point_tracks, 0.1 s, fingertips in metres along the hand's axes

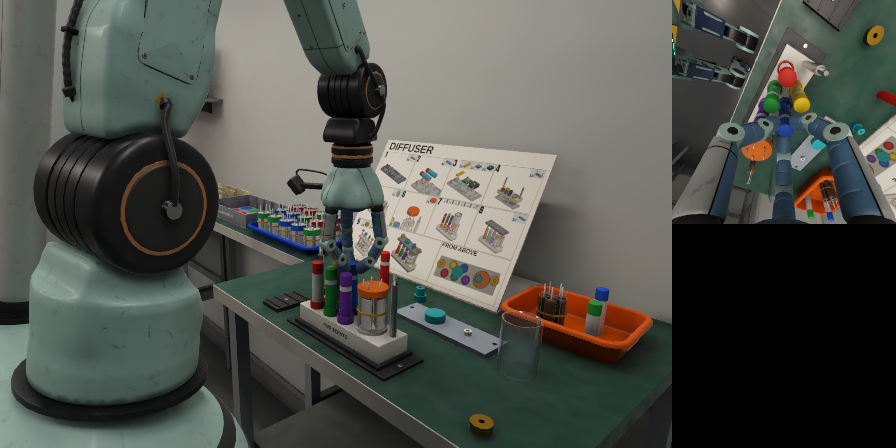R 24 59 724, 1 96 27, 78 -17 61, 12, tips 0 -13 146, 13 8 147, -12 7 146. Base. Camera 360, 0 -97 -25
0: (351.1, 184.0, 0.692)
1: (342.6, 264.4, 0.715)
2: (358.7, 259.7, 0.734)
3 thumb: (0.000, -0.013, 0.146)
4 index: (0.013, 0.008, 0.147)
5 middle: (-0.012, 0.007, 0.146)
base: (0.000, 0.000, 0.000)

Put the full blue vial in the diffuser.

0: (351.1, 187.3, 0.694)
1: (345.7, 266.6, 0.720)
2: (355.7, 263.6, 0.732)
3 thumb: (0.000, -0.002, 0.141)
4 index: (-0.001, -0.001, 0.138)
5 middle: (0.000, 0.000, 0.139)
